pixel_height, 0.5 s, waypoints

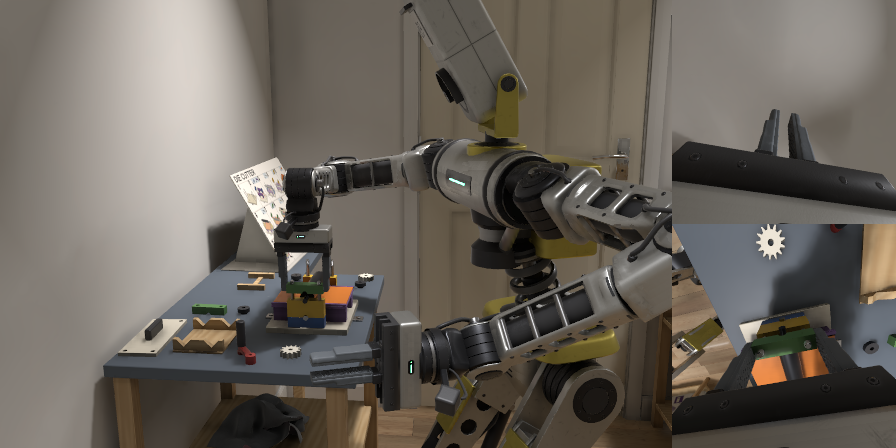R -72 408 1306, 1 100 1, -99 0 15, 75. L -27 342 754, -98 0 -20, 0 -100 0, 13. Base. Camera 511, -1 21 98, 100 2 0

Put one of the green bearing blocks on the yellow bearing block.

R305291087499500501490 L320367169 B500500500
